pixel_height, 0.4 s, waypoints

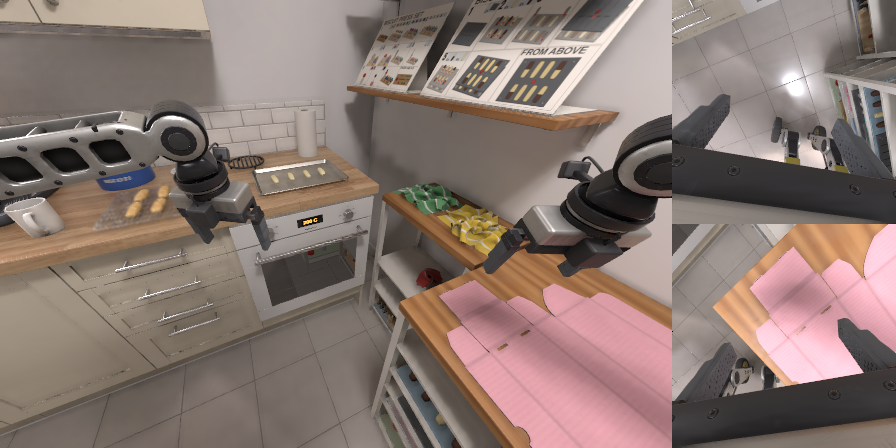R 316 270 258, 4 97 26, 100 -2 -7, 110. L -192 274 333, 3 98 17, 99 0 -16, 110. Base. Head 9 35. Camera 473, 0 58 81, 100 0 0

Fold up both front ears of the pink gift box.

R528266203 L235238200500500500500 B500500359
